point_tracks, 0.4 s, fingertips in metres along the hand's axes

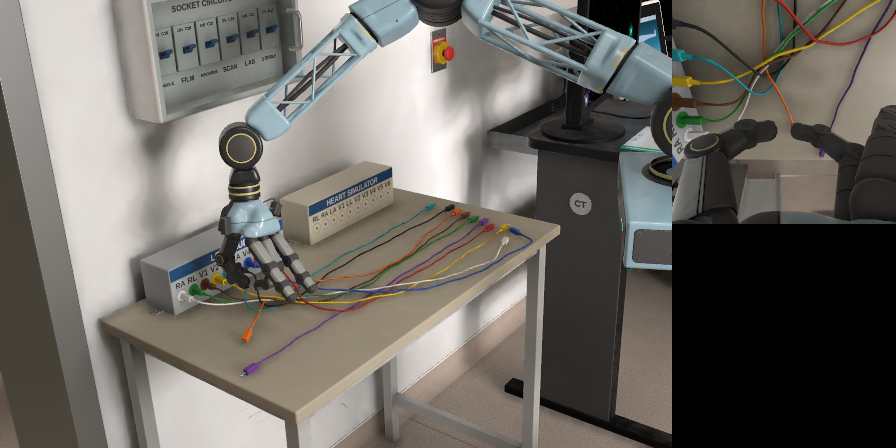R -162 123 1620, 5 97 24, 80 10 -59, 16, tips 0 -21 158, 30 123 159, 0 18 160, -30 123 158. Base. Camera 799, -6 -92 -38
0: (246.1, 226.2, 1.592)
1: (244.3, 285.0, 1.631)
2: (257.9, 287.7, 1.610)
3 thumb: (0.000, -0.021, 0.158)
4 index: (0.030, 0.123, 0.159)
5 middle: (0.000, 0.018, 0.160)
6 ring: (-0.030, 0.123, 0.158)
base: (0.000, 0.000, 0.000)

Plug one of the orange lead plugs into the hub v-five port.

0: (236.3, 241.7, 1.535)
1: (235.3, 301.9, 1.575)
2: (253.1, 302.2, 1.566)
4 index: (0.030, 0.125, 0.157)
5 middle: (0.000, 0.019, 0.160)
6 ring: (-0.030, 0.125, 0.157)
